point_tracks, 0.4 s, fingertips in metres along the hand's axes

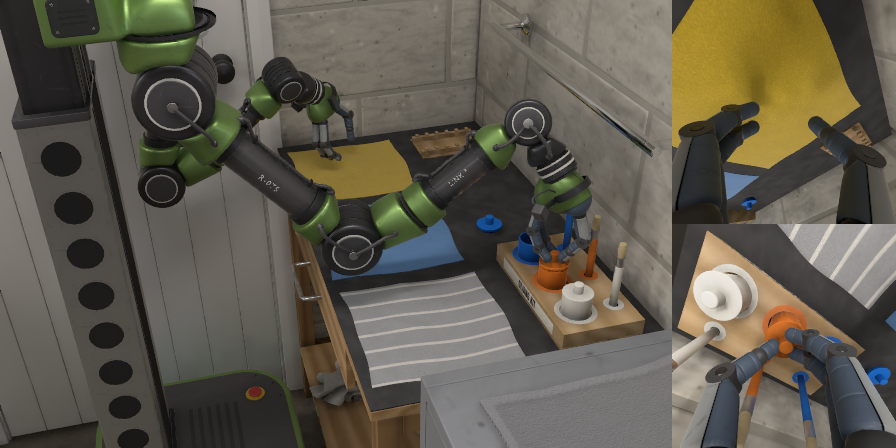R 369 48 1318, 5 85 53, -79 -29 54, 5, tips 0 -13 145, 12 10 147, -12 11 147. L 13 -181 1802, 38 74 55, 55 -66 52, 54, tips 0 36 146, 12 -35 146, -12 -35 146. Base. Camera 1649, -5 -85 -53
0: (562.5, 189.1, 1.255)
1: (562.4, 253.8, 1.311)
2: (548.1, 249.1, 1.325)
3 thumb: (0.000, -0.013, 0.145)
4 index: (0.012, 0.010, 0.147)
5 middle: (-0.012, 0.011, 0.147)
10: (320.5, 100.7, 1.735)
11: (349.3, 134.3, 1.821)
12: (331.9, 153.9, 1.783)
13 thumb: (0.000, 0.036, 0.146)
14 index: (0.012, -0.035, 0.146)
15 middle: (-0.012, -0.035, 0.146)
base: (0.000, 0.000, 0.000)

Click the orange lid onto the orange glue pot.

0: (561.9, 191.9, 1.258)
1: (560.2, 255.8, 1.316)
2: (549.0, 252.1, 1.326)
3 thumb: (0.000, -0.007, 0.143)
4 index: (0.012, 0.005, 0.145)
5 middle: (-0.012, 0.005, 0.144)
10: (320.5, 100.6, 1.736)
11: (349.3, 134.3, 1.821)
12: (331.9, 153.9, 1.783)
13 thumb: (0.000, 0.036, 0.145)
